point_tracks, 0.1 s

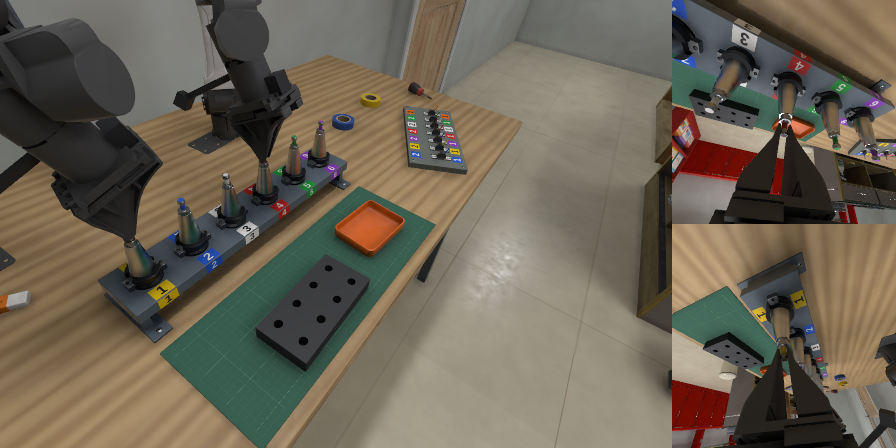R -263 8 432, 23 47 85, -68 -55 49, 9. L -123 -118 584, 31 79 53, 37 -62 70, 10. Camera 472, 9 -72 -69
0: (27.4, 170.9, 0.330)
1: (127.0, 236.0, 0.425)
2: (118.0, 222.7, 0.439)
10: (226.9, 80.0, 0.520)
11: (265.8, 148.0, 0.594)
12: (256.7, 156.4, 0.573)

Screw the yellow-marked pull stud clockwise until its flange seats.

0: (28.0, 158.3, 0.344)
1: (121.6, 234.5, 0.426)
2: (123.3, 223.4, 0.439)
10: (238.4, 75.9, 0.535)
11: (266.6, 150.2, 0.589)
12: (256.5, 154.0, 0.579)
